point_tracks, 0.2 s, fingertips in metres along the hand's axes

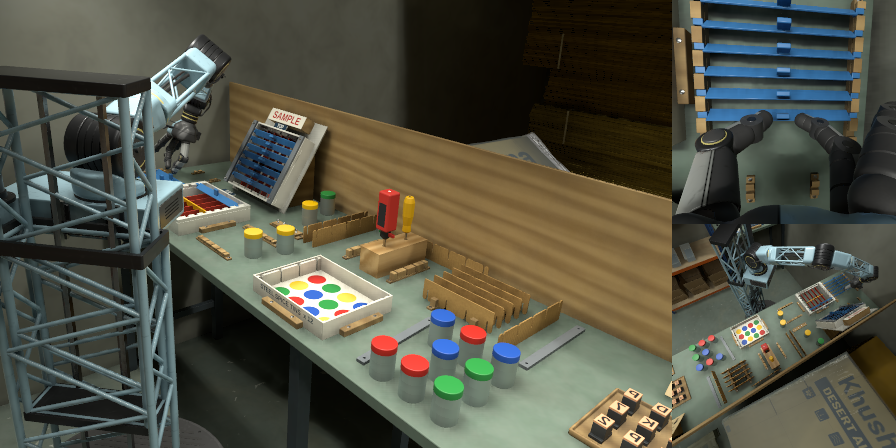R -614 -219 2093, -39 91 16, -62 -38 69, 30, tips 0 -28 176, 30 122 159, 0 25 178, -30 125 157. Base. Camera 672, 6 -93 -37
0: (182.1, 134.6, 2.074)
1: (173.8, 166.6, 2.076)
2: (168.2, 162.5, 2.110)
3 thumb: (0.000, -0.028, 0.176)
4 index: (0.030, 0.122, 0.159)
5 middle: (0.000, 0.025, 0.178)
6 ring: (-0.030, 0.125, 0.157)
base: (0.000, 0.000, 0.000)

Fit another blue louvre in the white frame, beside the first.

0: (182.2, 135.3, 2.073)
1: (174.0, 167.3, 2.076)
2: (168.4, 163.1, 2.110)
4 index: (0.030, 0.126, 0.156)
6 ring: (-0.030, 0.124, 0.157)
base: (0.000, 0.000, 0.001)
